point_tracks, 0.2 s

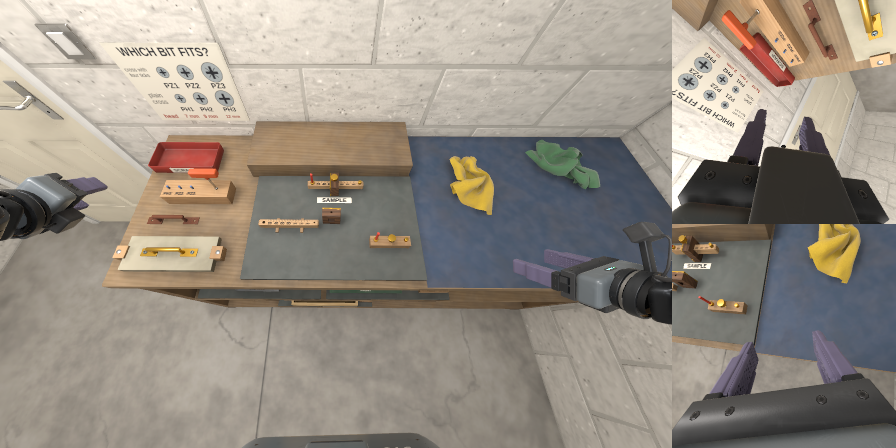R 410 78 458, -21 -15 97, 96 -22 17, 70. L -497 -60 445, -26 -32 91, -74 68 3, 44. Base. Head -1 65. Camera 685, 0 -43 -90
0: (620.3, 286.0, 0.342)
1: (517.7, 267.0, 0.450)
2: (553.2, 255.8, 0.465)
10: (24.4, 208.6, 0.336)
11: (73.6, 203.8, 0.446)
12: (96.4, 181.8, 0.444)
base: (0.000, 0.000, 0.000)
head: (-0.023, 1.127)

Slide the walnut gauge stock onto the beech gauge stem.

0: (597.1, 283.9, 0.361)
1: (505.1, 267.9, 0.472)
2: (540.5, 257.4, 0.485)
10: (45.3, 210.5, 0.351)
11: (89.0, 207.1, 0.463)
12: (109.7, 184.9, 0.460)
